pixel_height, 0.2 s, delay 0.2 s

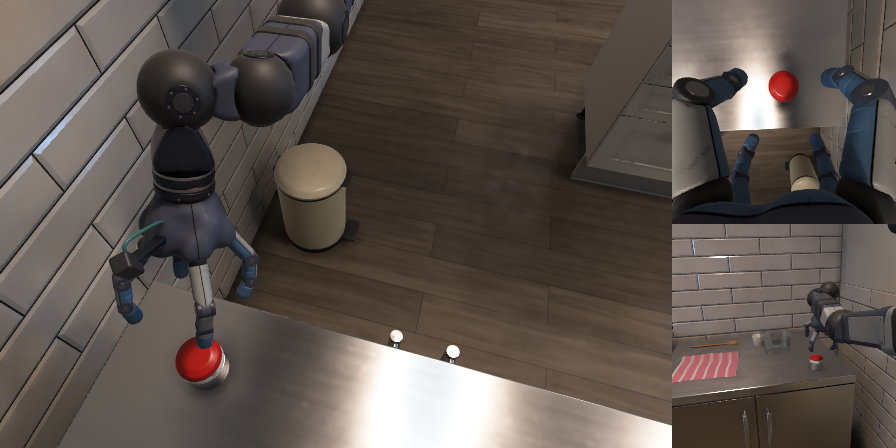R -181 491 219, -14 90 -41, -46 31 83, 109, tips 0 -63 147, 63 0 147, 0 63 147, -63 0 147. Base. Camera 643, -1 83 55, 100 2 0

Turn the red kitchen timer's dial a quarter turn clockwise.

R192277178504501499501t500500500i500500500m500500500r500500500 B500500500
